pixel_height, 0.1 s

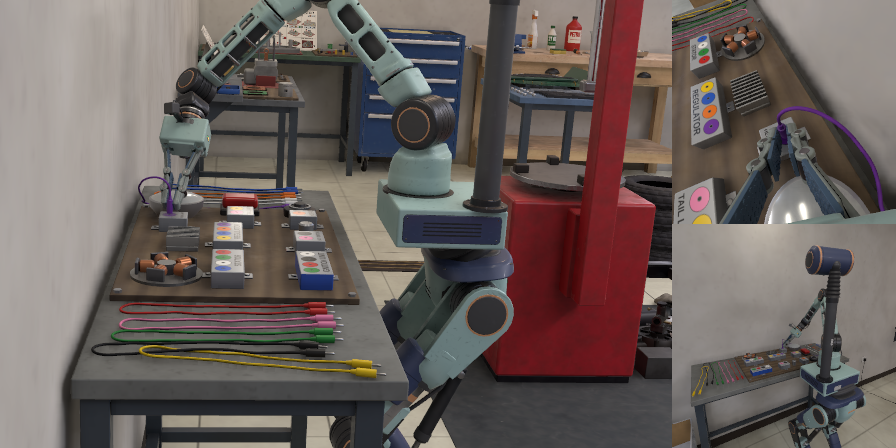R -308 476 1949, -7 72 -69, -100 -3 7, 10. Base. Camera 548, 1 25 97, 100 -5 0

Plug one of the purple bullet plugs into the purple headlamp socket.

R171202061501500499490 B500500500
